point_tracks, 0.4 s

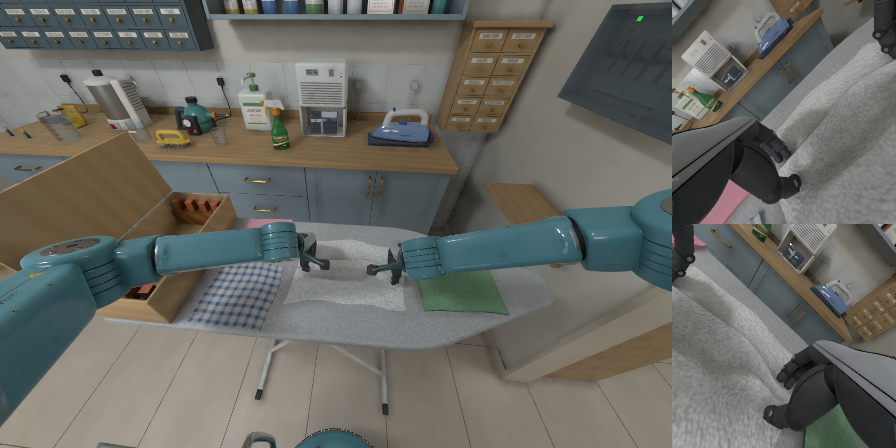R 153 129 600, 0 73 68, 14 -68 72, 36, tips 15 20 124, 21 71 125, 4 71 125. L -76 108 623, 0 73 68, -13 68 -72, 28, tips 16 -29 123, 21 -69 124, 5 -75 124. Base. Head 6 43. Camera 1398, 0 -73 -68
0: (401.0, 240.8, 0.518)
1: (392.7, 280.1, 0.580)
2: (391.7, 262.7, 0.620)
3: (0.015, 0.020, 0.124)
4: (0.021, 0.071, 0.125)
5: (0.004, 0.071, 0.125)
10: (303.4, 231.3, 0.541)
11: (305.7, 268.9, 0.606)
12: (309.5, 255.1, 0.640)
13: (0.016, -0.029, 0.123)
14: (0.021, -0.069, 0.124)
15: (0.005, -0.075, 0.124)
base: (0.000, 0.000, 0.000)
head: (0.101, 0.752)

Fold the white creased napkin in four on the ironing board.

0: (400.8, 241.2, 0.519)
1: (392.4, 277.5, 0.587)
2: (391.7, 265.7, 0.615)
3: (0.016, 0.033, 0.122)
4: (0.021, 0.063, 0.123)
5: (0.004, 0.068, 0.124)
10: (303.5, 231.7, 0.542)
11: (304.6, 273.1, 0.598)
12: (310.4, 252.1, 0.650)
13: (0.015, -0.013, 0.125)
14: (0.021, -0.082, 0.126)
15: (0.004, -0.081, 0.126)
